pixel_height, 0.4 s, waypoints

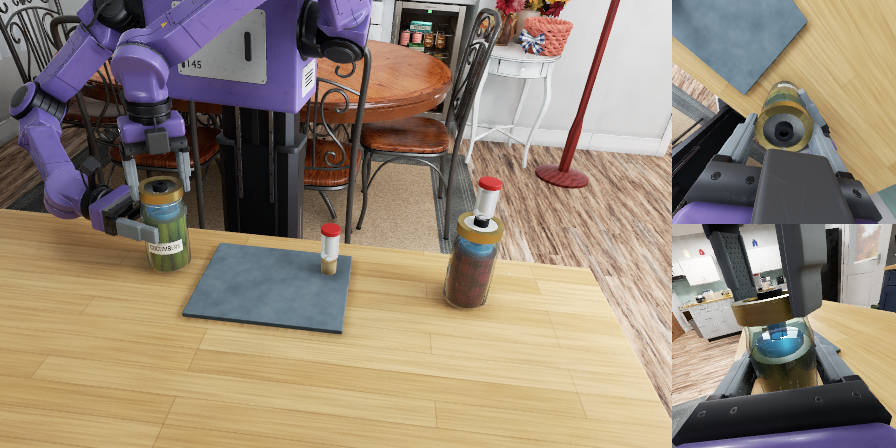R -274 491 787, 95 5 -32, -32 0 -95, 75. L -276 421 789, 0 100 0, -88 0 -47, 73. Base. Camera 579, 3 52 85, 100 -5 0

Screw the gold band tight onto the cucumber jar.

R166222087500500501481 L160189152501616501490 B500500500
